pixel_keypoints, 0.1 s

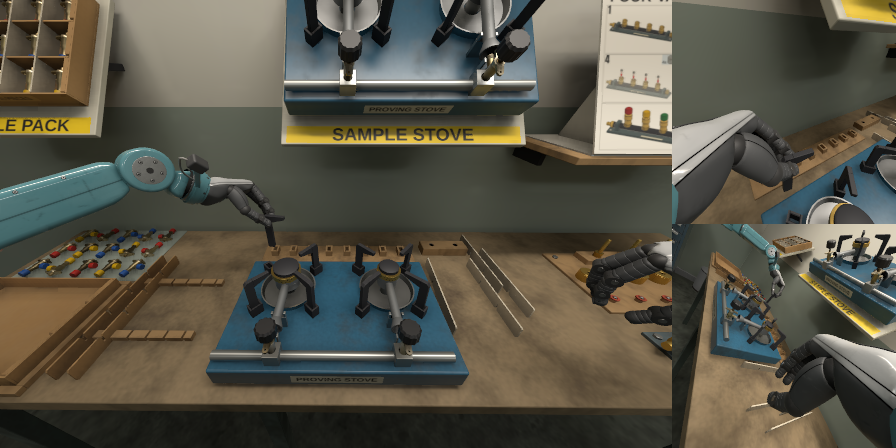R 385 110 304, -19 72 67, -72 -57 41, 22, tips 15 28 124, 21 65 125, 4 66 126. L -151 -12 499, 63 70 33, -15 53 -83, 4, tips 15 -35 124, 21 -54 126, 4 -55 125. Base. Head 0 33. Camera 438, 0 -84 -54

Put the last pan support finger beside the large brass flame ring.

R883534500803638497761601503i500500500m500500500 L391428509427499485432493473t501492498i500506498m500503499 B500500500 E499500
